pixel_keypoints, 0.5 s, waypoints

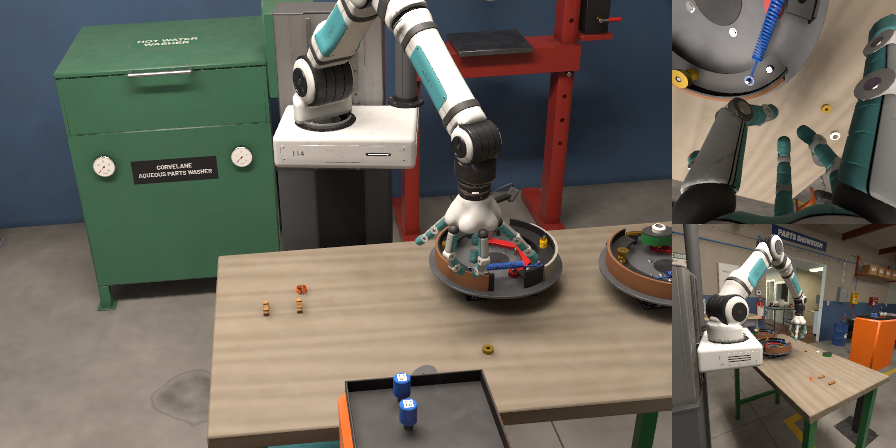R 257 75 1660, 4 87 48, -35 47 -81, 34, tips 0 -25 147, 112 -36 130, 15 20 147, -15 20 147, -111 -36 131. Base. Camera 1006, -4 -88 -48

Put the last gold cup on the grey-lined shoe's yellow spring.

R653551462653623462648645464t500500499i502500498m500500500r500499499l497499497
